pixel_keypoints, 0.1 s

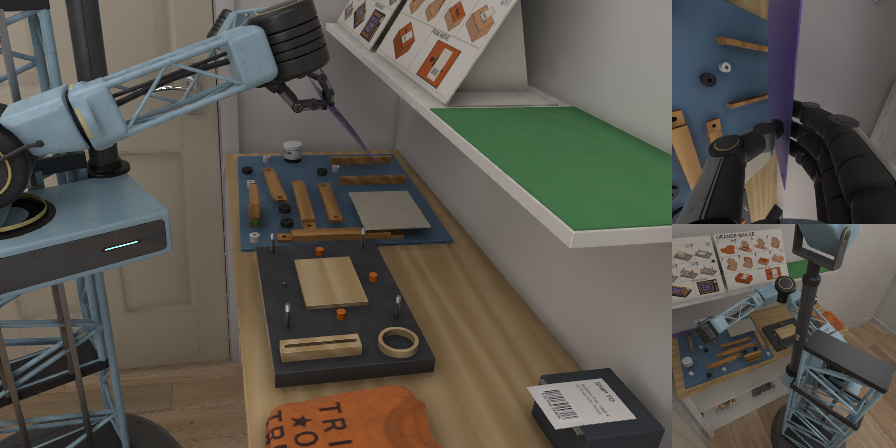R -33 -314 1496, 79 48 39, 60 -75 -27, 0, tips 0 -11 174, 30 8 178, 0 8 178, -30 8 177. Base. Camera 621, 4 -89 -45

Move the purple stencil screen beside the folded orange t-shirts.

R444265496481312496485303496t500527485i500485493m500483492r500485493 B500500500
